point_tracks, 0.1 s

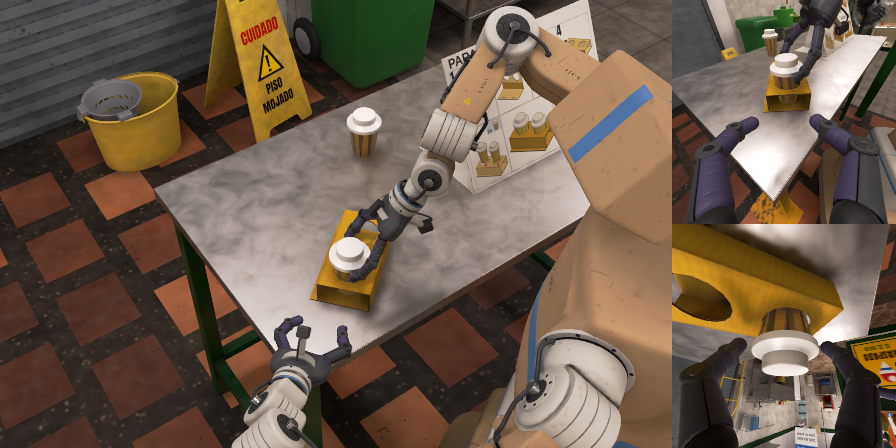R 31 56 1370, -56 61 56, 8 71 -70, 88, tips 0 -52 146, 0 52 147. L -28 174 1248, 25 -42 87, 96 20 -18, 59, tips 0 38 146, 0 -38 146. Base. Camera 1126, -1 -69 -73
0: (391.0, 213.2, 1.302)
1: (349.3, 232.4, 1.407)
2: (354.9, 275.6, 1.332)
3: (0.000, -0.052, 0.146)
4: (0.000, 0.052, 0.147)
10: (297.6, 368.7, 1.144)
11: (341.0, 331.5, 1.241)
12: (295.7, 321.0, 1.255)
13: (0.000, 0.038, 0.146)
14: (0.000, -0.038, 0.146)
base: (0.000, 0.000, 0.000)

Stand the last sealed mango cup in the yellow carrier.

0: (399.2, 202.8, 1.288)
1: (357.1, 222.8, 1.395)
2: (362.8, 266.6, 1.318)
3: (0.000, -0.053, 0.146)
4: (0.000, 0.053, 0.147)
10: (297.7, 368.8, 1.144)
11: (341.2, 331.6, 1.241)
12: (295.7, 321.1, 1.255)
